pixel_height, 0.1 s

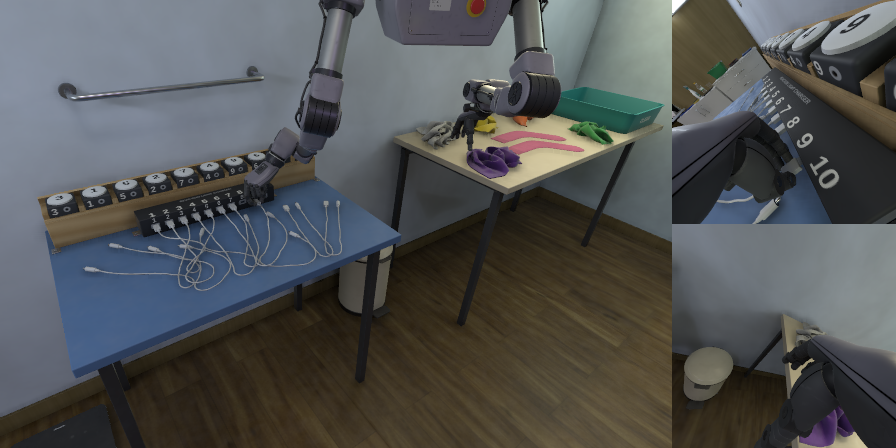R 469 490 1347, 0 100 0, -18 0 98, 96, tips 15 -12 123, 26 105 124, 5 106 125, -16 106 122, -40 102 103. L -238 656 1166, -3 100 -2, 82 3 57, 11, tips 14 -33 124, 22 -59 125, 5 -59 125, -12 -42 56, -28 -39 51. Base. Camera 695, 2 54 84, 100 -4 0

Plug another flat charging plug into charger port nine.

R461140205 L255199038500500500490t506463482i499517493m500517491r500501501l500500501 B500500500
